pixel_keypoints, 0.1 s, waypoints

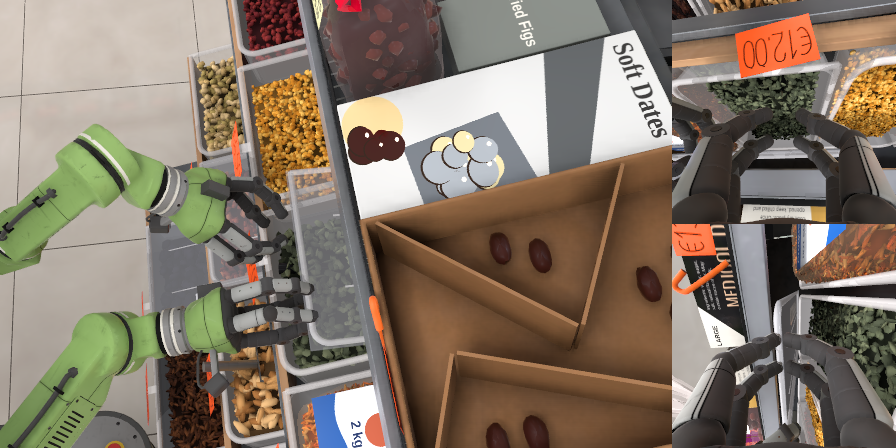R -37 102 941, 98 -19 -1, 10 45 89, 0, tips 18 -9 145, 18 6 143, -18 7 145, -18 -8 145. L -90 8 1015, 72 29 63, -4 -89 45, 24, tips 18 20 146, 18 -20 146, -18 -20 147, -18 20 147. Camera 2070, 8 -49 -87

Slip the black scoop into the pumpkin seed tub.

R377648500470616500472625500t500507497i500488494m500495498r500513493 L361465500434486501434530501t500500500i500499500m500500500r500500500
